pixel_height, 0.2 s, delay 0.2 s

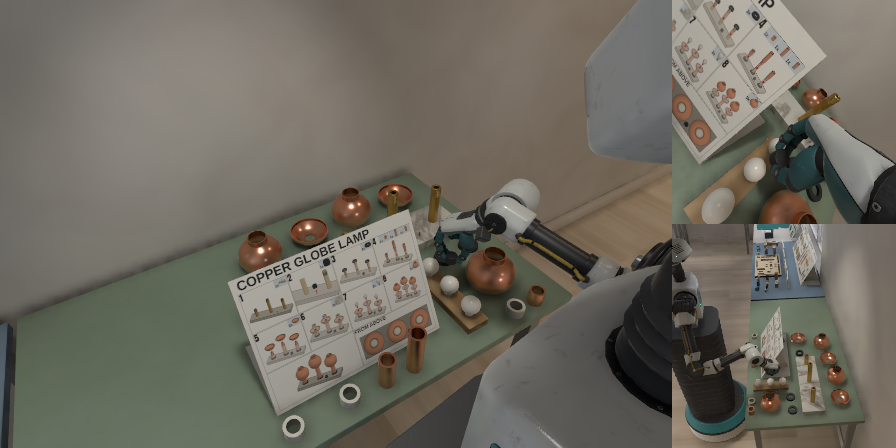R 240 714 731, 0 100 -1, -78 0 62, 20, tips 15 29 124, 24 63 125, 6 63 125, -10 43 56, -22 42 51. Base. Camera 857, -3 64 77, 100 5 0

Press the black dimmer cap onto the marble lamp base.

R450252144501500500485t502522492i498488496m500489495r500500500l501499500 B500500500
